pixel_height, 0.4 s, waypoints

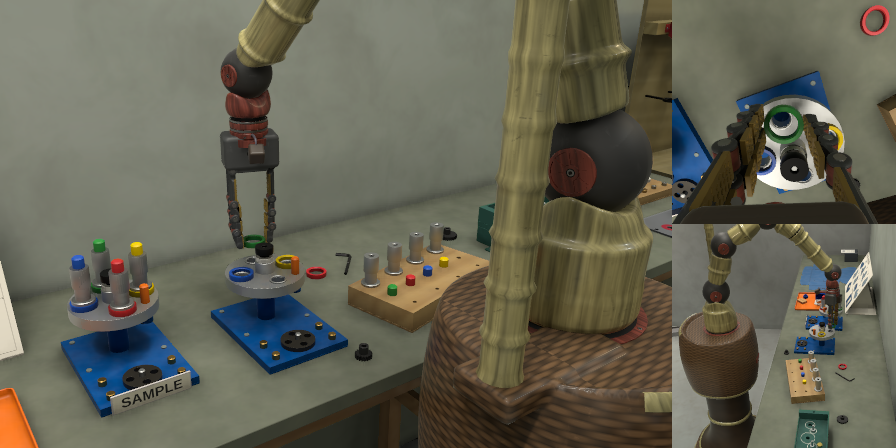R -140 462 1110, 0 100 1, 96 -1 29, 40. Base. Camera 618, 0 37 93, 100 -1 0

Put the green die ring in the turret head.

R252243136499486500491 B500501501
